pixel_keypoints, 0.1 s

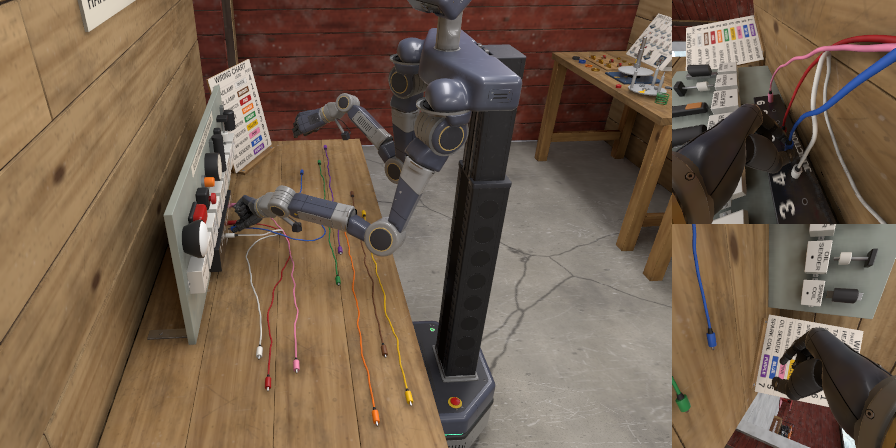R -130 -335 2012, -37 20 91, -87 25 -42, 12, tips 15 28 125, 16 66 126, 6 44 74, -10 40 66, -21 39 59. L -302 8 1631, -76 57 29, 7 52 -85, 2, tips 15 -34 124, 16 -58 126, 6 -45 64, -10 -43 57, -21 -42 52. Base. Camera 1733, 0 -85 -52

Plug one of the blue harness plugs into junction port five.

R475348500t500500500i500500500m500500500r500500500l500500499 L428468500399504502400501497t501491497i501510497m500500500r500500500l500500500 B500500500
